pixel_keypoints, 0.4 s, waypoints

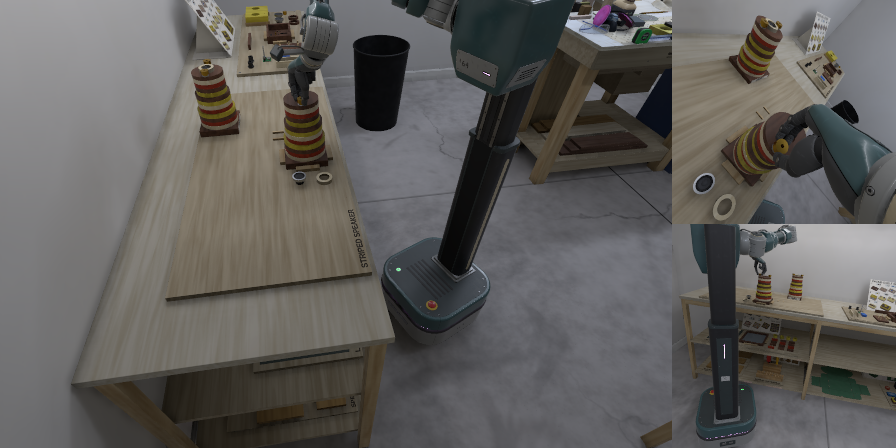R -97 -351 1034, 0 69 72, -47 -63 61, 17, tips 14 30 124, 24 62 125, 6 63 124, -10 43 56, -22 42 51. Base. Camera 1584, -1 -70 -71

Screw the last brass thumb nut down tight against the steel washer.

R461246500467317498461306503t500497500i500504500m500504501r500500500l501499501 B500500500
